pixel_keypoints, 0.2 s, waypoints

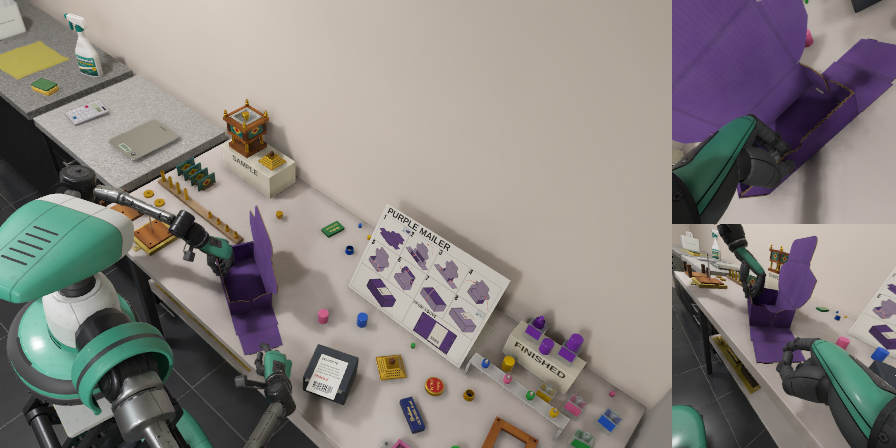R -205 395 1554, -43 38 82, 19 -84 50, 0, tips 33 78 94, 29 110 121, 5 40 64, -10 38 58, -22 37 54. L -353 148 1753, -12 72 68, -98 4 -21, 0, tips 16 -40 124, 22 -53 126, 5 -51 123, -13 -48 122, -27 -49 109. Base. Camera 2267, 5 -70 -71

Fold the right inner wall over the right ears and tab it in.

R439702500423720500425709500t500501501i500500500m500500500r500500500l500500500 L384531501382571501388571501t504467482i496523488m500505497r500504497l500500500 B500500500
